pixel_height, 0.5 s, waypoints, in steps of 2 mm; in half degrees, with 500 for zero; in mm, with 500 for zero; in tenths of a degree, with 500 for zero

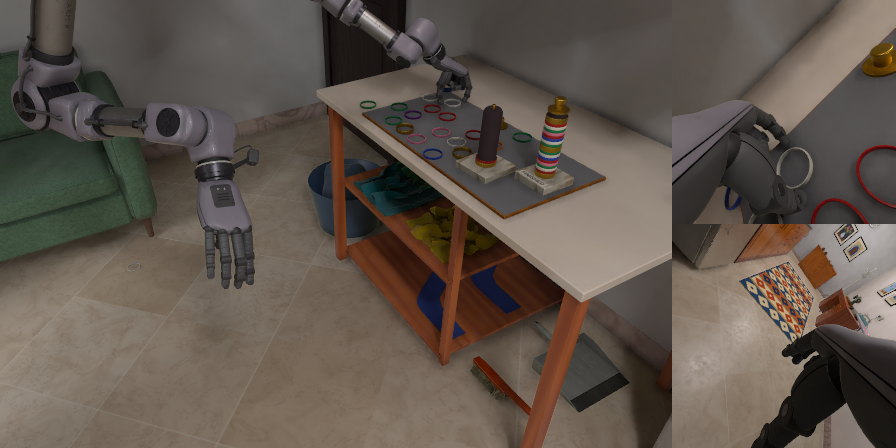R -203 598 713, -19 97 -15, 49 -3 -87, 96, tips 15 -12 123, 26 105 124, 5 106 125, -16 106 122, -40 102 103. L 318 674 1515, 1 100 0, -96 1 -27, 37, tips 15 -11 124, 24 -81 125, 5 -44 74, -11 -40 66, -27 -38 59. Base. Camera 1363, -2 59 80, 100 4 0

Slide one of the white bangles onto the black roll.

R230259383501501501500t500500500i500500500m500500500r500500500l500500500 L452098344500500500483t500493500i499509500m500500500r500500499l500500500 B500500500
